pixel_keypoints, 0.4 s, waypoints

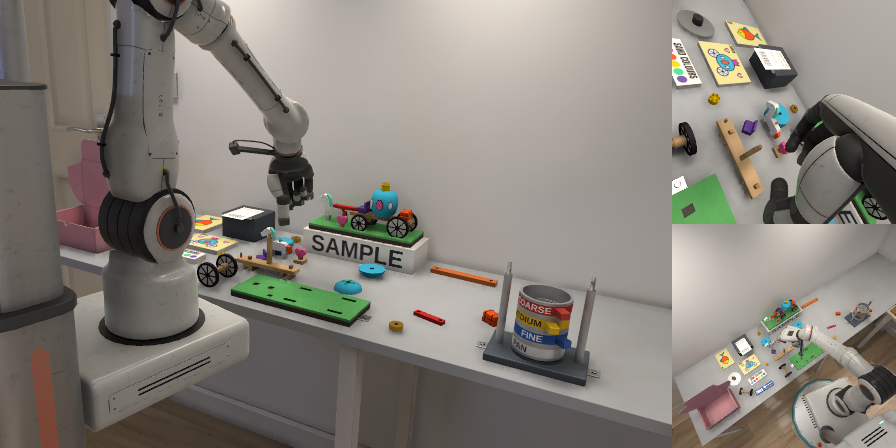R -127 -1 1364, 5 96 26, -10 -25 96, 25, tips 23 34 155, 23 99 157, 9 62 105, -14 57 94, -30 56 85. Base. Camera 532, 5 -96 -28

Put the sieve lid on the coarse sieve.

R400420561403492561401484562t500500501i500500500m500500500r500500501l500500500 B500500500
